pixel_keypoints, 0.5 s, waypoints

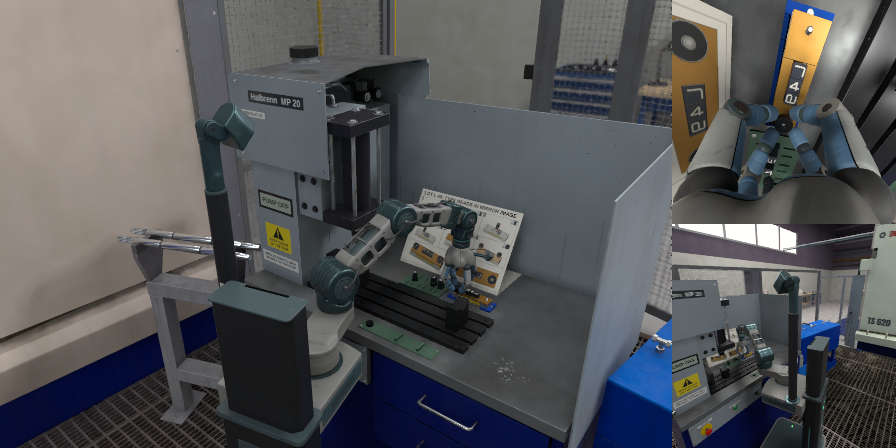R 429 216 1892, 4 91 42, -96 15 -25, 28, tips 0 -23 157, 23 0 157, 0 23 158, -23 0 158. Base. Camera 1034, -4 -91 -42

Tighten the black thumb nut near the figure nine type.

R623545500624589499616591502t500504500i495500500m500495500r506500499 B500500500
